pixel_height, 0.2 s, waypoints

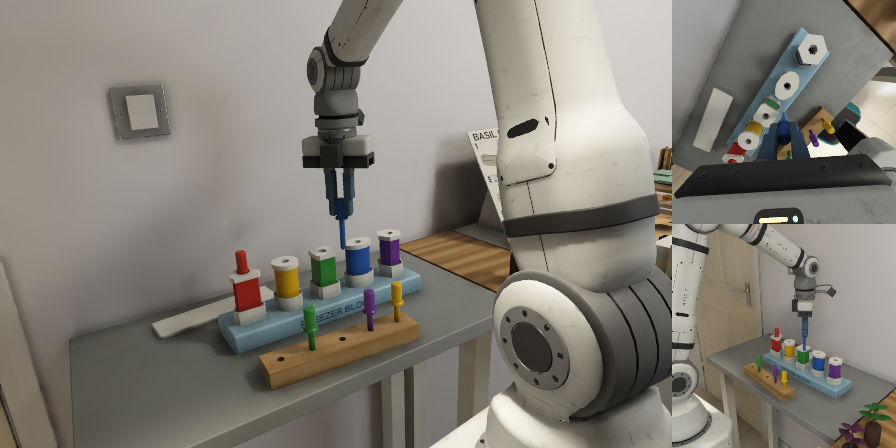R -4 212 743, 0 100 0, 95 0 -32, 16. Base. Camera 409, -2 31 95, 100 6 0

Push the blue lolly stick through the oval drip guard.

R349200201501500500493 B500500500
